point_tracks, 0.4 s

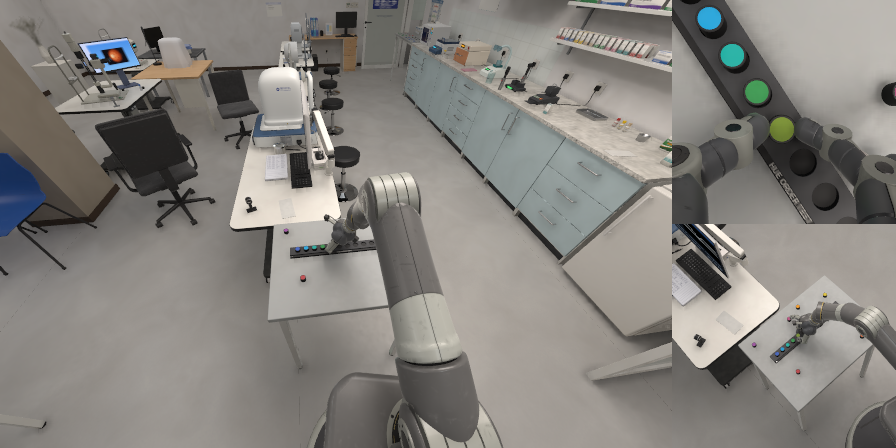R -18 87 1105, -39 43 81, 48 -66 58, 19, tips 0 -24 175, 30 101 174, 0 19 178, -30 100 174. Camera 898, 0 -70 -72
0: (342.1, 231.5, 1.008)
1: (328.8, 245.3, 1.094)
2: (333.1, 239.2, 1.117)
3: (0.000, -0.024, 0.175)
4: (0.030, 0.101, 0.174)
5: (0.000, 0.019, 0.178)
6: (-0.030, 0.100, 0.174)

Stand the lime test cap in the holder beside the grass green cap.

0: (342.3, 232.3, 1.011)
1: (329.9, 244.9, 1.101)
2: (332.5, 241.1, 1.115)
3: (0.000, -0.022, 0.174)
5: (0.000, 0.015, 0.177)
